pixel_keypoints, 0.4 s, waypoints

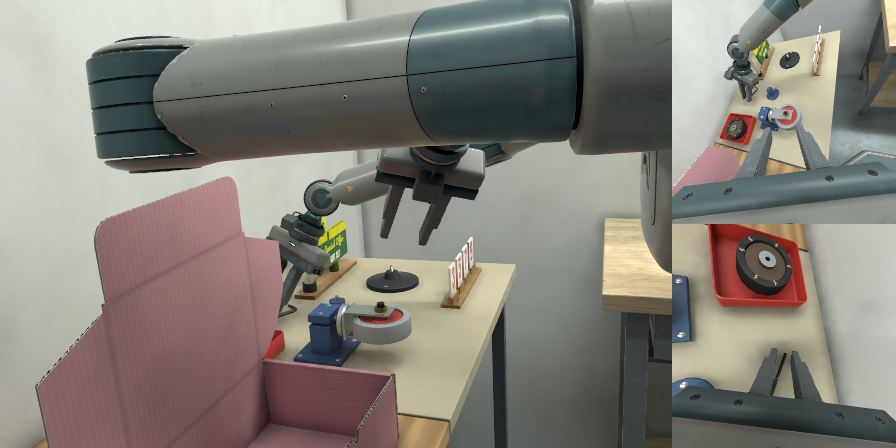R -140 178 1284, -44 89 10, -74 -42 52, 25. L 99 10 912, -13 58 80, 98 19 2, 44. Base. Camera 494, -8 -97 -24

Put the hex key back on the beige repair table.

R458523484442612491424592493 L588428501589515500546503500 B500500500
